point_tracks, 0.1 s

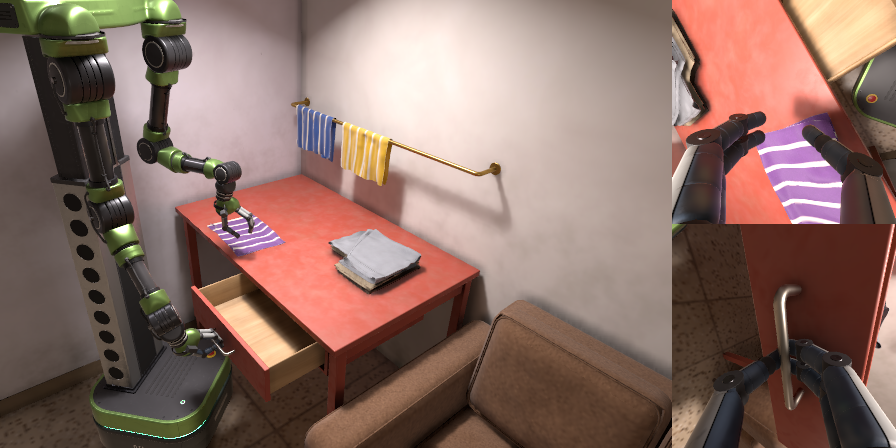R -384 391 1499, 63 24 74, 45 -89 -9, 0, tips 0 -3 144, 12 2 145, -12 2 145. L -347 28 1726, 44 81 38, -90 39 21, 40, tips 0 29 146, 12 -28 147, -12 -28 146. Base. Camera 1747, 4 -88 -47
0: (184.7, 341.4, 1.410)
1: (215.5, 345.9, 1.500)
2: (218.1, 340.6, 1.498)
3: (0.000, -0.003, 0.144)
4: (0.012, 0.002, 0.145)
5: (-0.012, 0.002, 0.145)
10: (225.3, 203.8, 1.681)
11: (235.6, 233.5, 1.733)
12: (249.2, 227.4, 1.720)
13: (0.000, 0.029, 0.146)
14: (0.012, -0.028, 0.147)
15: (-0.012, -0.028, 0.146)
base: (0.000, 0.000, 0.000)

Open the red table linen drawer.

0: (183.3, 341.7, 1.406)
1: (214.2, 346.3, 1.496)
2: (216.8, 341.0, 1.494)
3: (0.000, 0.017, 0.132)
4: (0.012, -0.012, 0.137)
5: (-0.012, -0.014, 0.137)
10: (225.2, 203.7, 1.681)
11: (235.4, 233.4, 1.733)
12: (249.0, 227.3, 1.720)
